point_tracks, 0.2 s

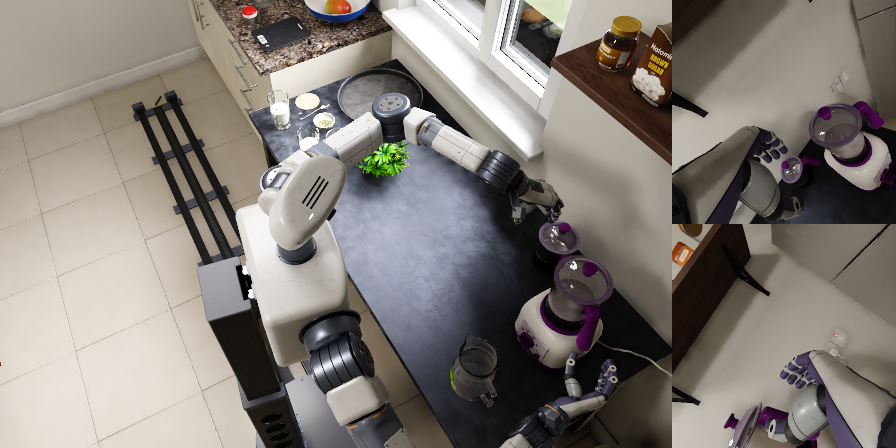R 575 310 1274, 28 -85 44, 96 20 -20, 58, tips 15 10 124, 21 83 125, 4 83 125, -12 83 122, -28 86 109. L 485 -11 1378, 13 56 82, -99 16 5, 63, tips 15 -8 124, 21 -86 125, 4 -85 125, -12 -86 122, -28 -88 109. Base. Camera 2359, -5 -59 -80
0: (585.9, 413.9, 1.221)
1: (572.2, 356.2, 1.282)
2: (608.4, 364.9, 1.266)
3: (0.015, 0.010, 0.124)
4: (0.021, 0.083, 0.125)
5: (0.004, 0.083, 0.125)
6: (-0.012, 0.083, 0.122)
7: (-0.028, 0.086, 0.109)
10: (542.3, 188.5, 1.280)
11: (517.2, 221.3, 1.381)
12: (551.3, 216.0, 1.376)
13: (0.015, -0.008, 0.124)
14: (0.021, -0.086, 0.125)
15: (0.004, -0.085, 0.125)
16: (-0.012, -0.086, 0.122)
17: (-0.028, -0.088, 0.109)
base: (0.000, 0.000, 0.000)

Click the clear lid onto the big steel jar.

0: (586.3, 414.1, 1.222)
1: (572.5, 356.4, 1.283)
2: (608.6, 365.0, 1.267)
3: (0.014, 0.010, 0.124)
5: (0.005, 0.082, 0.125)
6: (-0.012, 0.083, 0.121)
10: (543.0, 188.8, 1.281)
11: (517.7, 221.5, 1.381)
12: (551.7, 216.3, 1.377)
13: (0.015, -0.008, 0.125)
14: (0.021, -0.086, 0.126)
15: (0.004, -0.086, 0.125)
17: (-0.027, -0.088, 0.109)
